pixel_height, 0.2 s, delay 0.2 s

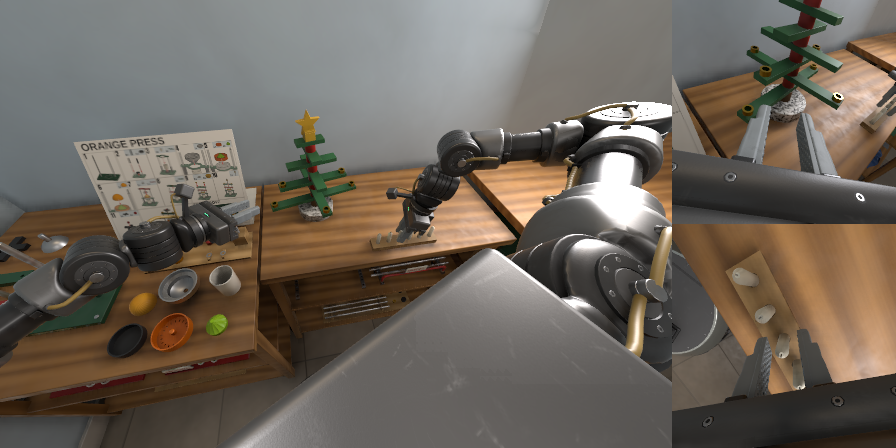R 199 547 421, -20 98 2, 9 0 100, 28. L -219 407 398, 56 31 77, 81 0 -59, 28. Camera 591, 0 76 65, 100 0 0

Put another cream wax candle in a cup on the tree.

R401229063500500501479 L297215152500510500500
